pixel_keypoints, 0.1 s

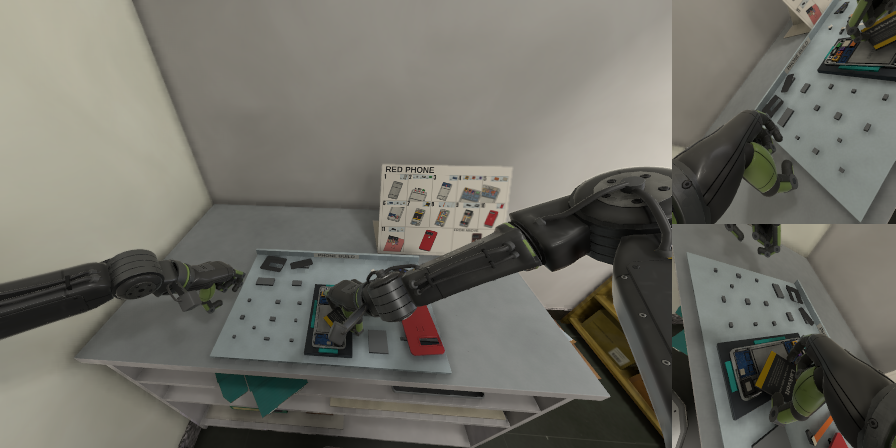R 15 229 544, 0 79 61, -63 -47 62, 35, tips 15 13 111, 15 81 111, 6 45 63, -10 43 56, -22 41 51. L -269 186 560, 0 79 62, -50 53 -68, 18, tips 17 -24 106, 17 -70 107, 6 -43 74, -10 -40 66, -21 -39 59. Base. Camera 559, 0 -79 -61

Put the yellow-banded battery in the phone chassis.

R503592505509646517496631492t500507499i501492498m500500500r500500500l501499500 L376561500385620495399599505t500500500i500499500m500500499r500500499l499500500 B500500500
